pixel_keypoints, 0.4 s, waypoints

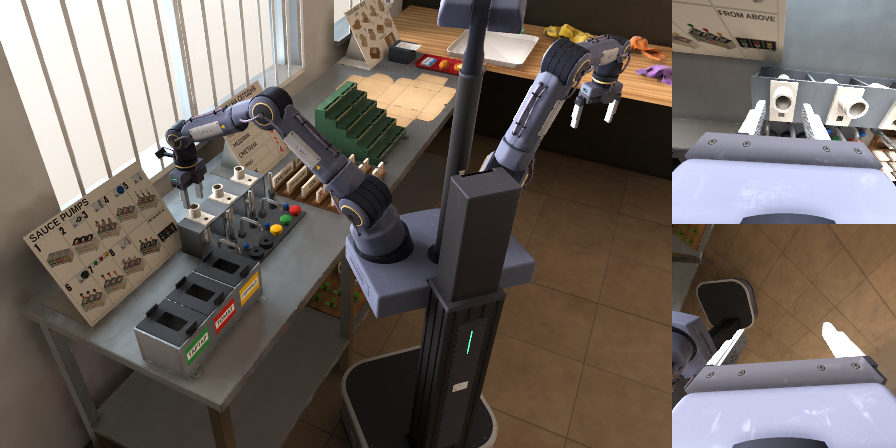R 771 -312 1783, 0 79 62, 95 -19 24, 110. L -435 -75 1800, 0 79 62, 46 -55 70, 52. Base. Camera 1232, 0 -79 -62

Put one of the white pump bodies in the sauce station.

R764289500735349500771340500 L353431515367470514352489515
